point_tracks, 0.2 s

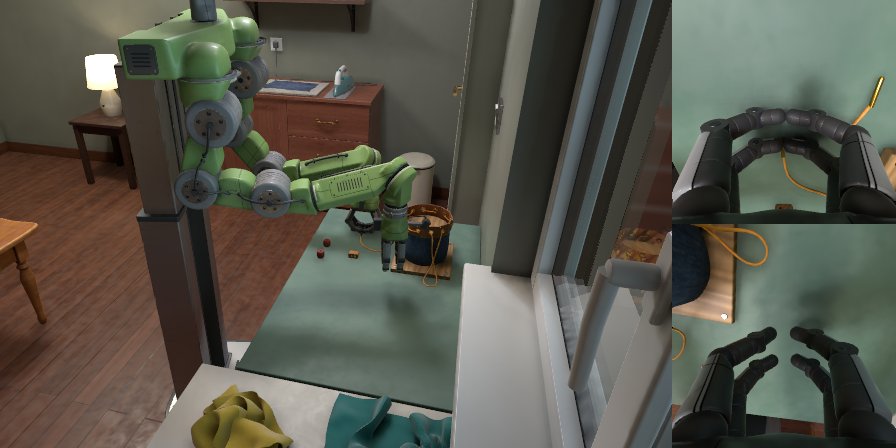R 148 104 1338, 0 87 49, -2 49 -87, 14, tips 19 -15 147, 18 15 147, -18 15 147, -18 -15 147. L 91 22 1671, 0 87 49, 97 12 -22, 0, tips 18 8 130, 18 -6 130, -18 -8 130, -18 8 130. Base. Camera 1638, 0 -87 -49
0: (393.4, 222.9, 1.279)
1: (390.4, 258.9, 1.353)
2: (391.3, 266.0, 1.324)
3: (0.019, -0.015, 0.147)
4: (0.018, 0.015, 0.147)
5: (-0.018, 0.015, 0.147)
6: (-0.018, -0.015, 0.147)
10: (363.5, 197.3, 1.612)
11: (365.5, 230.1, 1.669)
12: (359.6, 229.4, 1.673)
13: (0.018, 0.008, 0.130)
14: (0.018, -0.006, 0.130)
15: (-0.018, -0.008, 0.130)
16: (-0.018, 0.008, 0.130)
base: (0.000, 0.000, 0.000)

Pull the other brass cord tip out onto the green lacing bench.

0: (393.4, 222.9, 1.280)
1: (390.4, 258.9, 1.353)
2: (391.3, 266.0, 1.324)
5: (-0.018, 0.016, 0.147)
6: (-0.018, -0.016, 0.147)
10: (363.6, 197.2, 1.612)
11: (367.7, 230.4, 1.667)
12: (357.4, 229.1, 1.675)
13: (0.018, 0.016, 0.131)
14: (0.018, -0.016, 0.130)
15: (-0.018, -0.016, 0.130)
16: (-0.018, 0.017, 0.130)
